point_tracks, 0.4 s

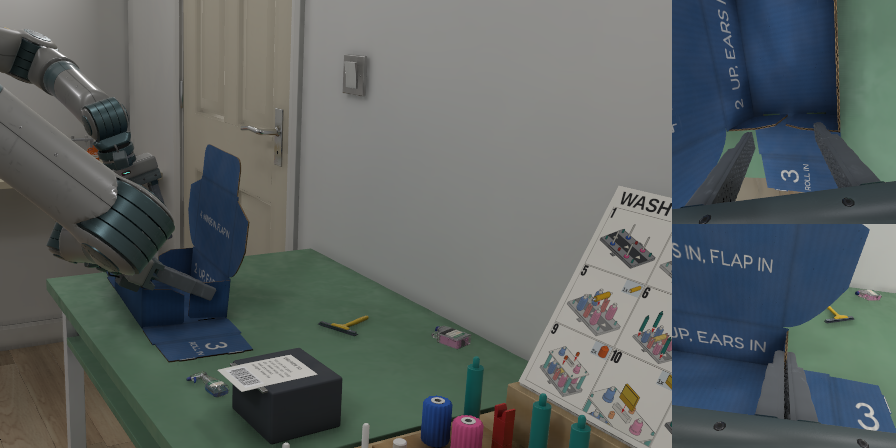R -235 122 1482, 76 38 52, 47 23 -85, 2. L -384 33 1657, 22 90 37, -85 36 -38, 77. Base. Camera 1298, 4 -97 -24
0: (146.8, 266.6, 1.419)
1: (203.2, 288.4, 1.491)
2: (207.2, 292.1, 1.472)
10: (127.1, 184.7, 1.613)
11: (123.0, 248.1, 1.639)
12: (168.0, 230.4, 1.675)
base: (0.000, 0.000, 0.000)

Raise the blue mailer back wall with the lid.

0: (146.4, 268.4, 1.421)
1: (201.4, 292.5, 1.493)
2: (205.2, 295.8, 1.476)
10: (143.7, 189.5, 1.629)
11: (124.7, 250.6, 1.641)
12: (172.0, 242.8, 1.685)
